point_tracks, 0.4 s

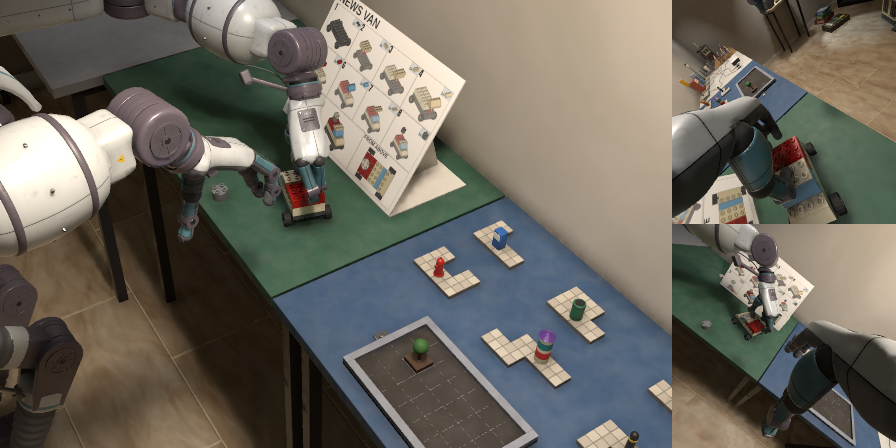R -169 -21 1289, -1 74 67, 75 -44 49, 119, tips 21 -14 152, 30 130 154, 6 130 155. L -58 -72 1594, -2 70 71, -31 -68 66, 35, tips 21 -20 139, 23 -97 142, 8 -55 93. Camera 1103, 2 -74 -67
0: (217.9, 146.4, 1.208)
1: (185.9, 229.4, 1.255)
2: (260.4, 190.3, 1.324)
3: (0.021, -0.014, 0.152)
4: (0.030, 0.130, 0.154)
5: (0.006, 0.130, 0.155)
10: (303.7, 135.4, 1.508)
11: (299.8, 175.2, 1.612)
12: (308.2, 194.5, 1.576)
13: (0.021, -0.020, 0.139)
14: (0.023, -0.097, 0.142)
15: (0.008, -0.055, 0.093)

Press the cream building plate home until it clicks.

0: (220.2, 147.0, 1.209)
1: (187.8, 229.8, 1.256)
2: (262.3, 190.9, 1.325)
10: (304.6, 137.3, 1.519)
11: (300.1, 178.2, 1.621)
12: (309.1, 197.9, 1.580)
13: (0.027, -0.015, 0.143)
15: (0.008, -0.054, 0.092)
